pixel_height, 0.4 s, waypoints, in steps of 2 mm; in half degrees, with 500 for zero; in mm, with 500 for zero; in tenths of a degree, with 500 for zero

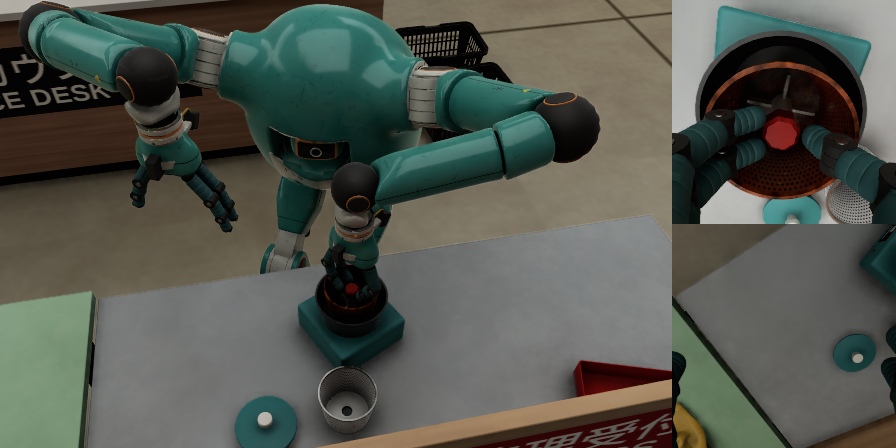R -230 666 632, 0 100 0, 96 0 -27, 126, tips 0 -75 146, 12 74 147, -12 74 147. L 29 840 615, 0 100 -1, 71 -1 -70, 23, tips 0 21 145, 12 -20 146, -12 -19 146. Base. Camera 1696, 0 74 67, 100 0 0

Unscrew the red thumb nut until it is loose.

R182208515 L351286428500599500504t500502501i500498500m500497500 B500500500
